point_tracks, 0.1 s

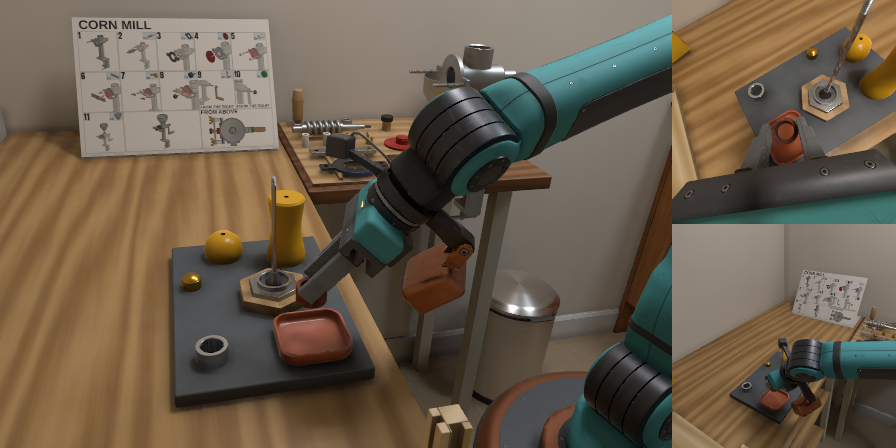R -25 63 652, -66 64 39, 9 -45 89, 35. Camera 454, 4 -89 -45
0: (387.5, 209.7, 0.605)
1: (310.1, 292.1, 0.628)
2: (316.1, 266.1, 0.676)

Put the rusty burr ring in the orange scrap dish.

0: (388.4, 217.3, 0.605)
1: (311.7, 297.3, 0.632)
2: (316.3, 275.5, 0.672)
